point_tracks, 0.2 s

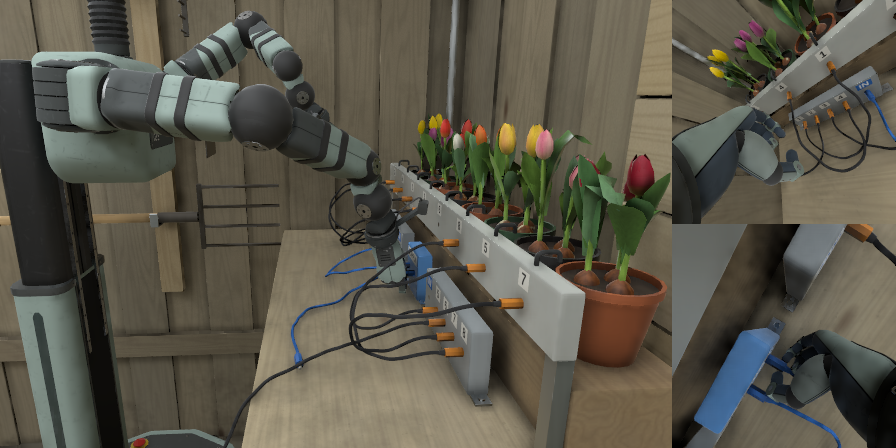R 141 104 963, 36 32 88, 0 94 -34, 8, tips 14 25 91, 15 55 91, 6 36 60, -8 33 54. L 7 -145 1176, 1 97 25, -88 12 -45, 12, tips 14 -22 91, 14 -57 91, 5 -36 63, -8 -34 55. Base. Camera 1198, -1 -97 -26
0: (388.2, 258.6, 0.858)
1: (402.5, 266.6, 0.968)
2: (403.2, 279.5, 0.958)
3: (0.014, 0.025, 0.091)
4: (0.015, 0.055, 0.091)
5: (0.006, 0.036, 0.060)
6: (-0.008, 0.033, 0.054)
10: (337.7, 117.8, 1.146)
11: (332.2, 166.6, 1.169)
12: (343.4, 165.7, 1.183)
13: (0.014, -0.022, 0.091)
14: (0.014, -0.057, 0.091)
15: (0.005, -0.036, 0.063)
16: (-0.008, -0.034, 0.055)
base: (0.000, 0.000, 0.000)

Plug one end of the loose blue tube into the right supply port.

0: (384.8, 258.6, 0.856)
1: (399.1, 265.0, 0.967)
2: (400.0, 281.2, 0.956)
3: (0.015, 0.021, 0.091)
4: (0.015, 0.058, 0.091)
5: (0.006, 0.037, 0.062)
6: (-0.008, 0.033, 0.055)
10: (337.4, 117.7, 1.146)
11: (332.1, 166.4, 1.169)
12: (343.3, 165.6, 1.184)
16: (-0.008, -0.034, 0.056)
